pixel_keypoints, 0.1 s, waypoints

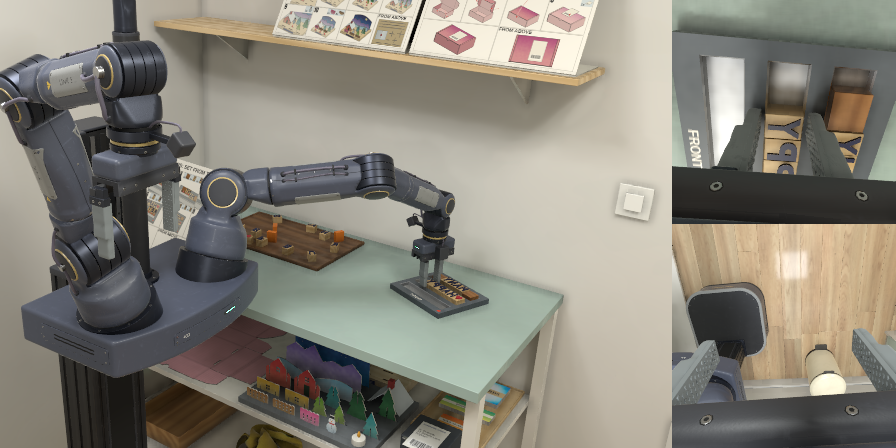R -266 15 1016, -5 93 36, -51 29 -81, 110. L 255 152 2032, -5 93 36, 83 -16 53, 38. Base. Camera 892, 5 -93 -36

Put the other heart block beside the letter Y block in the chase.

R300386501337493501268536501 L598511497602569497584576495 B501500500
